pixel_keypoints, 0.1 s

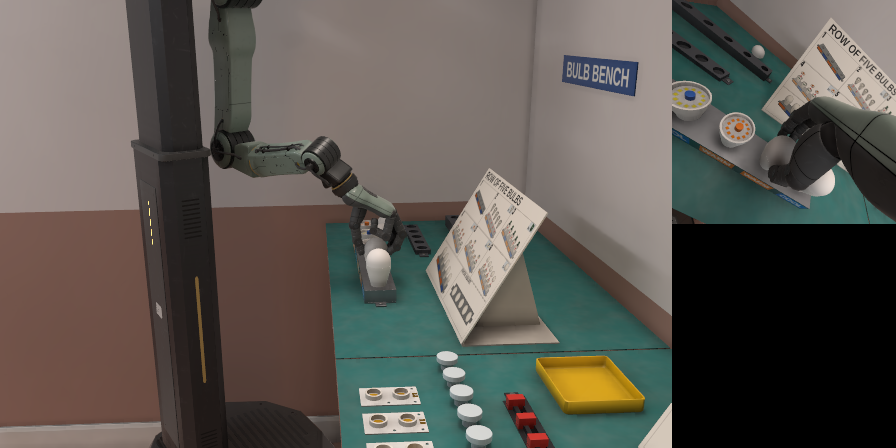R 95 57 1609, 3 96 27, 100 -4 3, 47, tips 20 23 148, 31 89 150, 8 88 148, -13 52 68. Base. Camera 593, -2 -96 -28

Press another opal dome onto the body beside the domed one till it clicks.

R538468503528541503549540503t504531492i498485497m499488497r500500500 B500500500
